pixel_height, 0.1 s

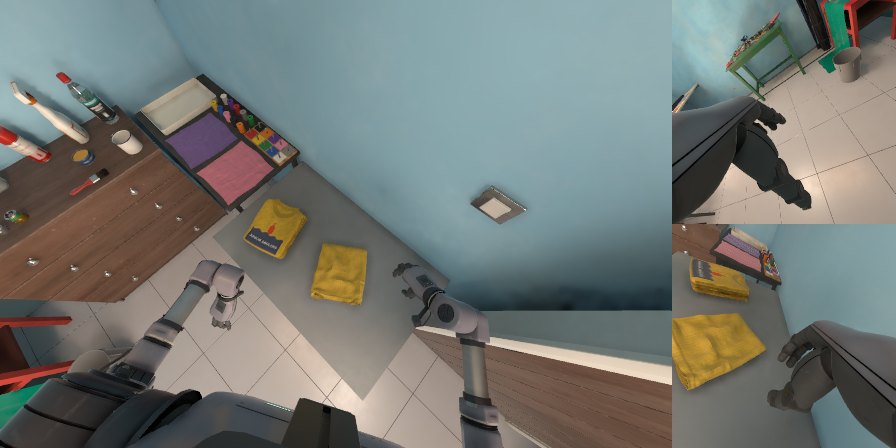R 222 784 90, -13 99 3, -32 -7 95, 44, tips 15 17 124, 23 76 126, 5 77 126, -13 77 122, -34 77 110. L -397 897 17, 0 100 0, 56 0 83, 96, tips 15 12 123, 26 -105 124, 5 -106 125, -16 -106 122, -39 -100 104. Base. Camera 991, 0 93 36, 100 0 0

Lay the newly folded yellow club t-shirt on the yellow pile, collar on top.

R400282206500500500501t500501500i500499500m500500500r500499500l500499500 L229306094500500500499t500500500i500500500m500500500r500500500l500500499 B504500536
